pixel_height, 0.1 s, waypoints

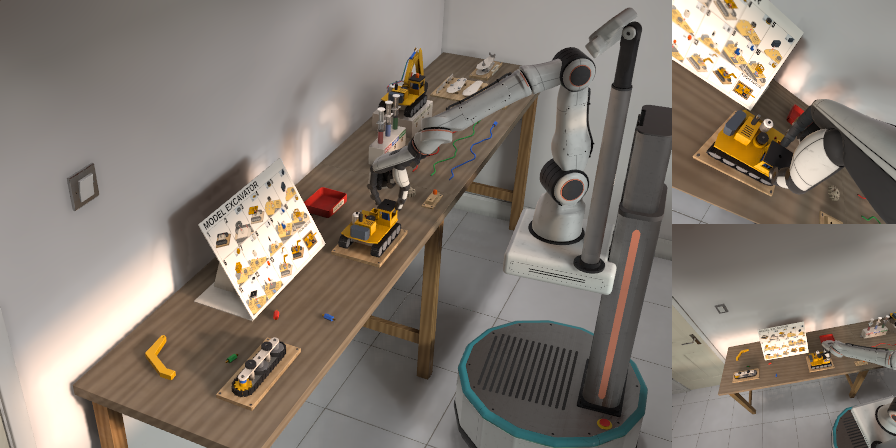R 153 1310 2238, 0 100 0, -88 0 47, 27, tips 20 33 177, 21 98 178, 9 64 89, -15 61 80, -31 59 72. Base. Camera 1447, 0 53 85, 100 0 0

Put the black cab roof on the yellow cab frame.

R387201138500499500506t500495500i500504500m500499505r500498504l500499502 B500500500
